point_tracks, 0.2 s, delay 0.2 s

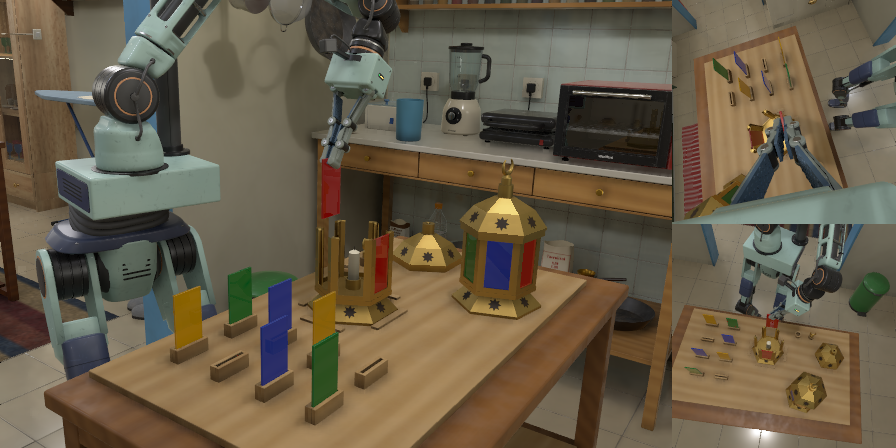R -6 -118 1136, -30 94 -14, -81 -17 57, 3. Camera 480, 2 -96 -28
0: (351.9, 91.2, 1.153)
1: (336.7, 155.5, 1.129)
2: (326.1, 154.1, 1.142)

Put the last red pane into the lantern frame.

0: (351.8, 97.7, 1.154)
1: (335.5, 162.0, 1.131)
2: (326.2, 160.5, 1.143)
